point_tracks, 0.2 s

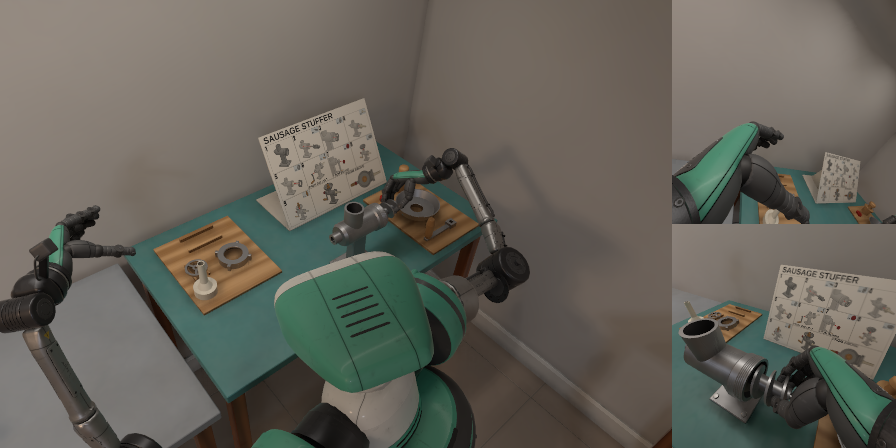R 158 -50 1432, -40 88 25, -74 -47 48, 15, tips 17 30 123, 20 64 125, 1 58 126, -13 54 121, -28 88 110. L -412 14 915, 57 -21 79, 71 61 -35, 96, tips 15 12 123, 21 -106 124, 4 -106 125, -13 -107 122, -28 -104 102. Base. Camera 1070, 4 -74 -67
0: (408.3, 167.4, 1.401)
1: (395.1, 208.4, 1.423)
2: (385.3, 202.8, 1.440)
3: (0.017, 0.030, 0.123)
4: (0.020, 0.064, 0.125)
5: (0.001, 0.058, 0.126)
6: (-0.013, 0.054, 0.121)
7: (-0.028, 0.088, 0.110)
10: (41.2, 247.0, 0.820)
11: (127.4, 250.4, 0.894)
12: (92.2, 211.5, 0.935)
13: (0.015, 0.012, 0.123)
14: (0.021, -0.106, 0.124)
15: (0.004, -0.106, 0.125)
16: (-0.013, -0.107, 0.122)
17: (-0.028, -0.104, 0.102)
base: (0.000, 0.000, 0.000)

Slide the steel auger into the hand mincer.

0: (407.0, 168.0, 1.399)
1: (391.6, 207.9, 1.424)
2: (385.9, 204.6, 1.434)
3: (0.011, 0.061, 0.109)
4: (0.020, 0.044, 0.118)
5: (0.005, 0.036, 0.113)
6: (-0.013, 0.055, 0.121)
7: (-0.027, 0.088, 0.110)
10: (40.8, 247.4, 0.819)
11: (127.1, 250.7, 0.893)
12: (91.9, 211.7, 0.934)
